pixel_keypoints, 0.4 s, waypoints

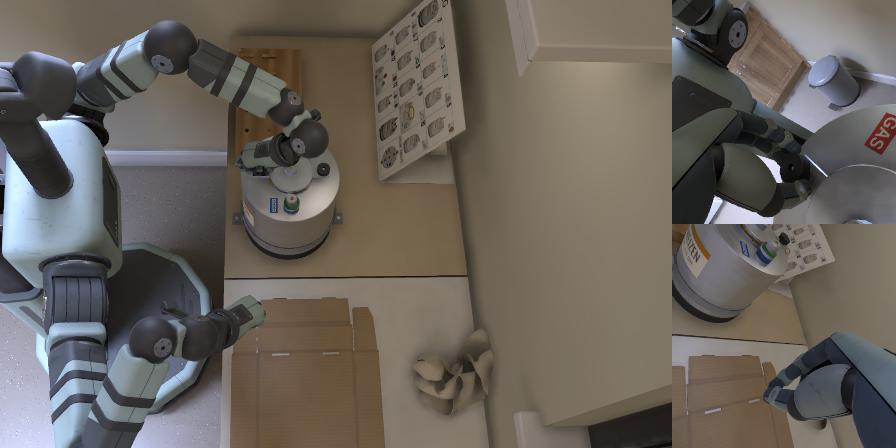R -169 179 1237, -9 40 91, 73 -60 33, 0, tips 13 37 104, 14 46 105, 5 37 57, -8 35 50. L -160 -116 1396, -10 38 92, 98 18 3, 22, tips 11 -22 104, 22 -56 105, 4 -57 105, -8 -36 47. Base. Camera 2264, 9 -40 -91

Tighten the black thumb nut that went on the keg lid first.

R405615500402650499413637501t500502499i500497499m500500500r500500500 L422367495437415496407408495t501511501i498487500m502485499r500501505 B500500500
